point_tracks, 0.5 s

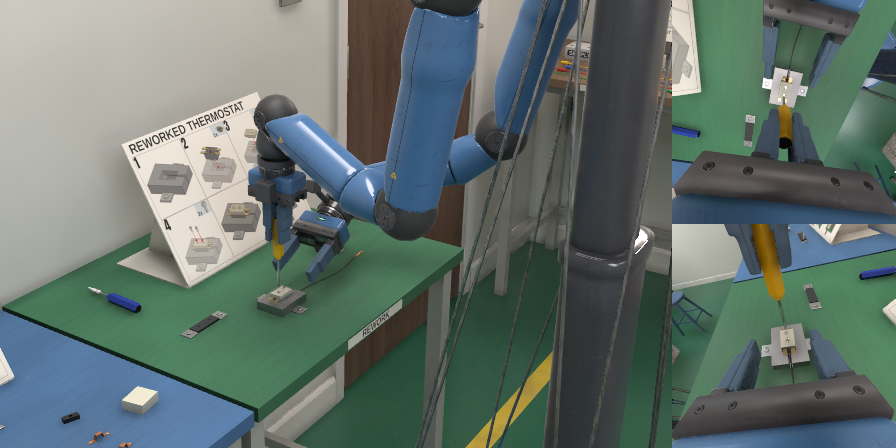R -76 82 1919, -50 69 -52, -84 -23 50, 66. L -105 19 1849, -1 91 41, 85 22 -48, 16. Base. Camera 916, 1 -91 -41
0: (326.6, 222.4, 1.982)
1: (313.3, 272.4, 1.898)
2: (276.0, 261.0, 1.941)
10: (276.0, 171.3, 1.800)
11: (285.3, 235.7, 1.840)
12: (268.7, 231.1, 1.858)
base: (0.000, 0.000, 0.000)

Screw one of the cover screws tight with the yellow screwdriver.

0: (326.6, 222.2, 1.982)
1: (313.4, 272.3, 1.898)
2: (276.1, 261.0, 1.941)
10: (276.0, 175.7, 1.804)
11: (281.6, 238.7, 1.848)
12: (272.3, 236.4, 1.857)
